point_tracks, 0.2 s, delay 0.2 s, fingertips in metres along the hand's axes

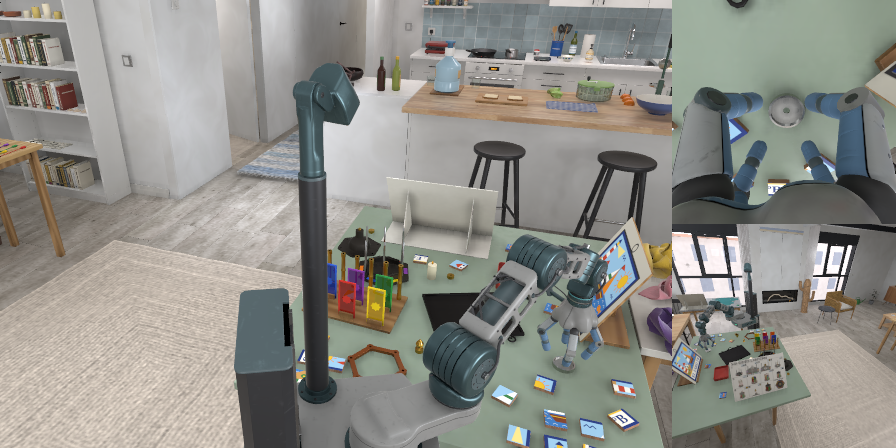R 631 344 1396, 0 89 45, 94 16 -31, 76, tips 0 -48 157, 47 0 157, 0 47 157, -47 0 157. Base. Camera 1801, 0 -89 -45
0: (574.7, 313.0, 1.341)
1: (546.6, 344.4, 1.411)
2: (584.4, 352.8, 1.380)
3 thumb: (0.000, -0.048, 0.157)
4 index: (0.047, 0.000, 0.157)
5 middle: (0.000, 0.047, 0.157)
6 ring: (-0.047, 0.000, 0.157)
base: (0.000, 0.000, 0.000)

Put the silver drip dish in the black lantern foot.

0: (576.8, 317.7, 1.346)
1: (549.0, 348.8, 1.416)
2: (586.8, 357.0, 1.386)
4 index: (0.048, 0.000, 0.157)
5 middle: (0.000, 0.048, 0.157)
6 ring: (-0.048, 0.000, 0.157)
